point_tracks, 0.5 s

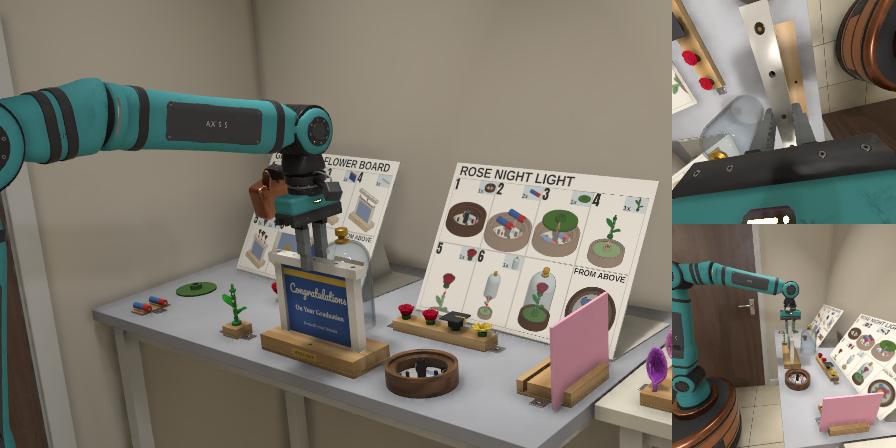R -37 62 1481, 9 96 25, -70 24 -67, 24. Camera 595, -9 -97 -25
0: (305.9, 190.8, 1.451)
1: (322.2, 256.2, 1.496)
2: (303.7, 263.1, 1.467)

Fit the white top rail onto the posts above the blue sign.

0: (305.7, 192.1, 1.452)
1: (326.0, 255.9, 1.503)
2: (299.5, 265.8, 1.461)
